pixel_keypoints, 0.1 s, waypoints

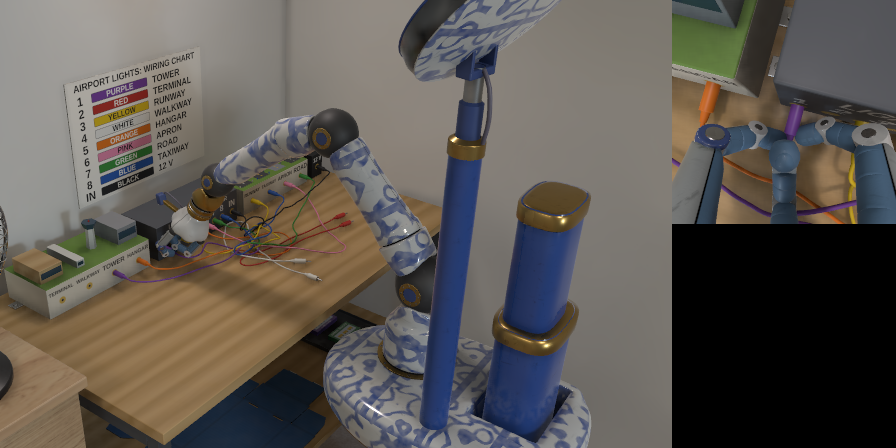R -383 74 1853, -51 67 53, 69 -5 72, 14, tips 0 -6 130, 14 12 133, 18 -10 95. Base. Camera 960, 4 -89 -46

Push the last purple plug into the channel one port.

R358495499333548502340547497t500504498i498496498m500500501 B500500500
